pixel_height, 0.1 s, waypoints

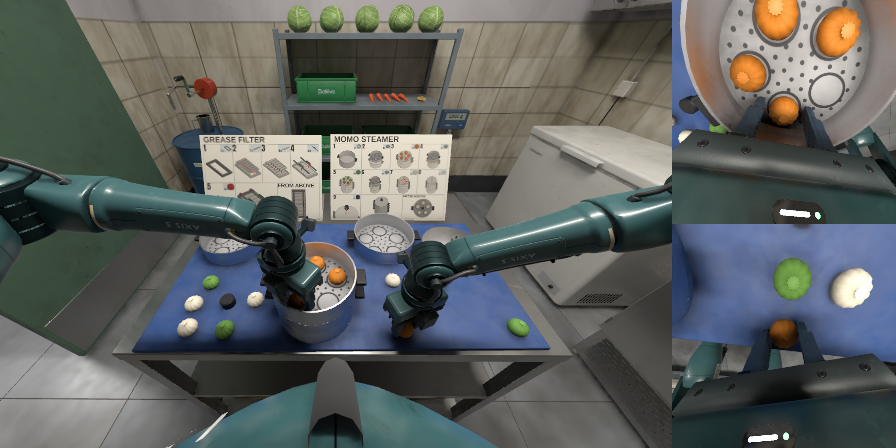R 153 492 235, -1 100 -1, 93 1 36, 36. L -78 411 256, 4 100 6, 82 0 -58, 52. Base. Head 0 40. Camera 525, 0 64 77, 100 0 0

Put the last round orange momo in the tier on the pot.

R402306107501502500498 L280269179500488499500 B500500500 E498500
